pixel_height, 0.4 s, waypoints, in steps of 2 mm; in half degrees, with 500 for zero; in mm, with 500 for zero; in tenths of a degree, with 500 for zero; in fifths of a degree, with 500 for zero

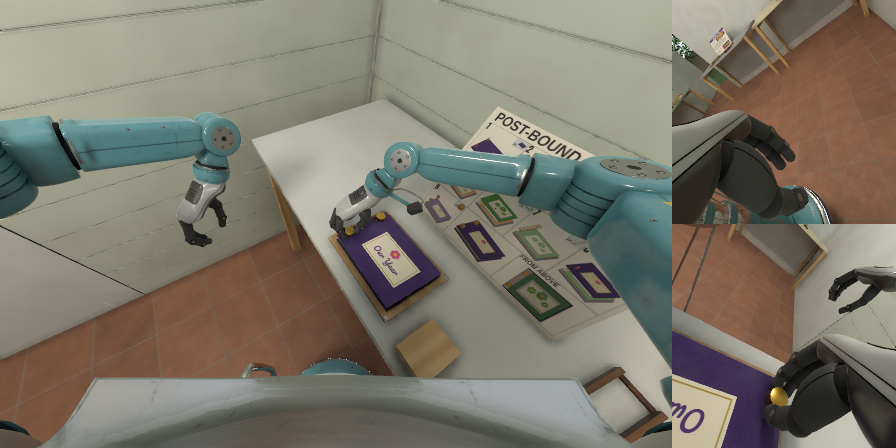R 38 478 323, 2 100 0, -98 2 -18, 18, tips 15 32 124, 24 64 125, 6 65 125. L -287 434 294, 0 100 0, 52 0 86, 33, tips 15 -23 124, 24 -70 125, 7 -71 126. Base. Head 0 54. Camera 1362, 0 81 58, 100 0 0

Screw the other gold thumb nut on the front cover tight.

R350229442501571501484t502516495i499491497m499491496 L212229464500500500499t500500500i500500500m500500500 B500500500
